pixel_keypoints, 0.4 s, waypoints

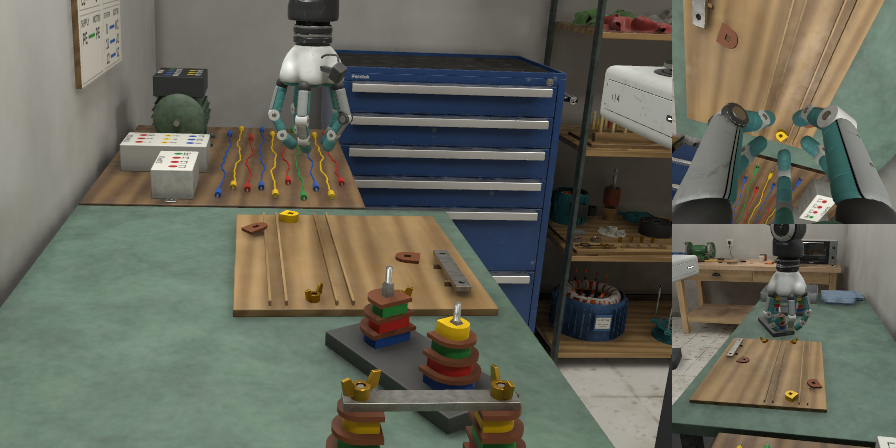R -40 -133 1293, -3 95 30, -87 -17 47, 45, tips 0 -31 146, 29 -9 147, 18 24 147, -18 25 147, -29 -9 147. Base. Camera 451, 4 -95 -31

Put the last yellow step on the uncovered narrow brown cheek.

R457305581473412579439404579t500500501i500500500m500500500r500500500l500500500 B500500500
